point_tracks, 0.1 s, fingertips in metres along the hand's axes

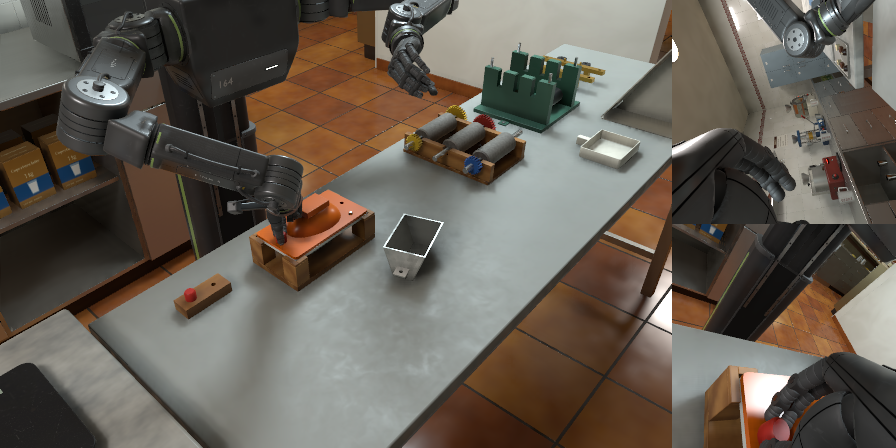R -104 20 1119, 4 80 59, -9 -59 80, 12, tips 13 24 104, 21 48 104, 6 51 105, -9 36 47, -18 35 43. L 158 -235 1049, 57 73 -37, 68 -17 71, 25, tips 13 -20 104, 18 -59 105, 4 -58 106, -10 -59 102, -23 -60 92. Base. Camera 761, -4 -80 -59
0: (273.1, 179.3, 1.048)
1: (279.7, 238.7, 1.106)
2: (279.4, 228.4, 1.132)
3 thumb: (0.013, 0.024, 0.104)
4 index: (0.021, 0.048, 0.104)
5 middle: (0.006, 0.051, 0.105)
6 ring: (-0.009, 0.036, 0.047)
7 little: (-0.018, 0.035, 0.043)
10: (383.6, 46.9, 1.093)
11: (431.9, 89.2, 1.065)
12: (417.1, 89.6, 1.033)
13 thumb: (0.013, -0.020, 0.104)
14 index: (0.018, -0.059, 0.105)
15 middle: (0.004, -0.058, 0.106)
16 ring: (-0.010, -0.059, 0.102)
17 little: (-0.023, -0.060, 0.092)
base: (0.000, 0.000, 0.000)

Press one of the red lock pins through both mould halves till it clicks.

0: (273.4, 180.6, 1.048)
1: (279.8, 237.9, 1.112)
2: (279.6, 231.5, 1.128)
3 thumb: (0.014, 0.032, 0.102)
4 index: (0.020, 0.044, 0.103)
5 middle: (0.005, 0.047, 0.103)
6 ring: (-0.009, 0.035, 0.047)
10: (383.8, 47.1, 1.092)
11: (432.2, 89.5, 1.064)
12: (417.3, 89.9, 1.032)
13 thumb: (0.013, -0.020, 0.105)
